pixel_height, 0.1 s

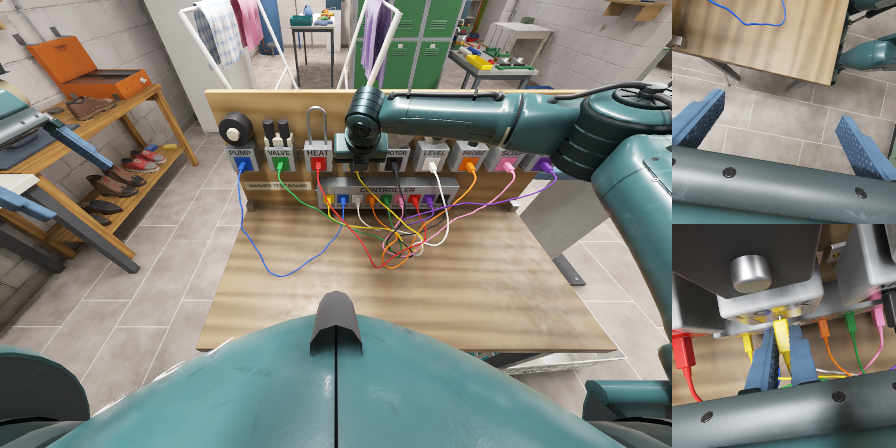R 54 339 492, 1 86 50, 100 -1 0, 12. L -402 219 273, 44 90 0, 0 0 -100, 110. Base. Head 0 49. Camera 544, 0 75 66, 100 0 0

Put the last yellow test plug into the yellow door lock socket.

R356164204501500500488 L075183324500500500500 B500500500
